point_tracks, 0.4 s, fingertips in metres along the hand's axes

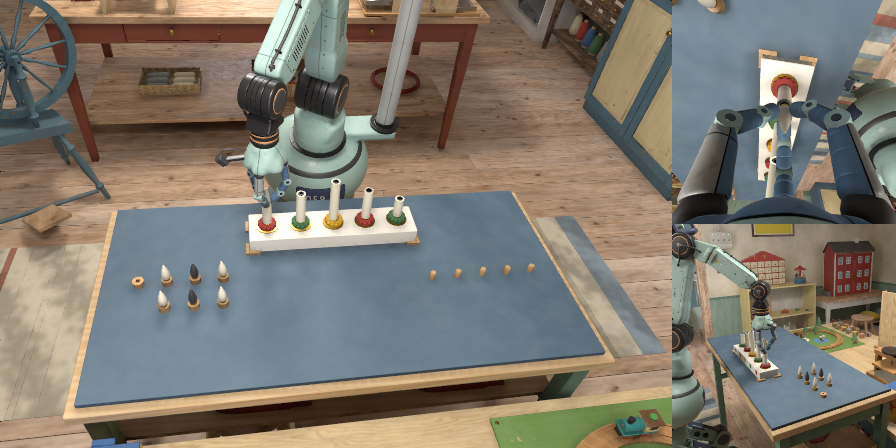R -155 -61 1165, -6 72 69, 23 -66 72, 14, tips 0 -14 146, 14 7 146, -12 7 146. Base. Camera 913, 6 -72 -69
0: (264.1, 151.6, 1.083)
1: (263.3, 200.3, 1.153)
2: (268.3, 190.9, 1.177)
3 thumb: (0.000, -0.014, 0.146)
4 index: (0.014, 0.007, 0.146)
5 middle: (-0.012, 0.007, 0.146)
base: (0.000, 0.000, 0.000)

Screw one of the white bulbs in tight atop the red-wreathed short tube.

0: (263.7, 151.4, 1.082)
1: (265.2, 201.3, 1.150)
2: (265.9, 189.5, 1.179)
3 thumb: (0.000, -0.017, 0.146)
4 index: (0.017, 0.009, 0.146)
5 middle: (-0.015, 0.009, 0.146)
